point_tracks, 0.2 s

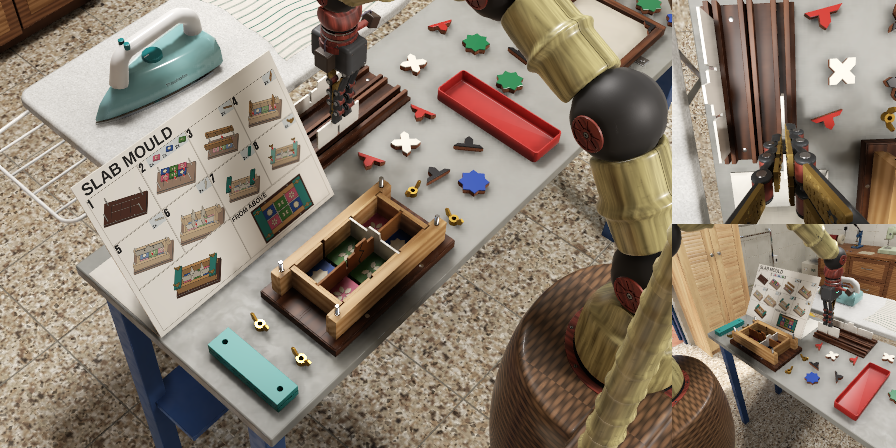R 4 -214 1788, -1 62 78, 73 53 -42, 3. Base. Camera 2207, 0 -62 -78
0: (337.8, 58.8, 1.694)
1: (332.8, 104.7, 1.793)
2: (341.8, 110.6, 1.783)
base: (0.000, 0.000, 0.000)

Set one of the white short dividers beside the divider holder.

0: (338.4, 66.4, 1.708)
1: (333.8, 111.9, 1.806)
2: (341.9, 117.2, 1.798)
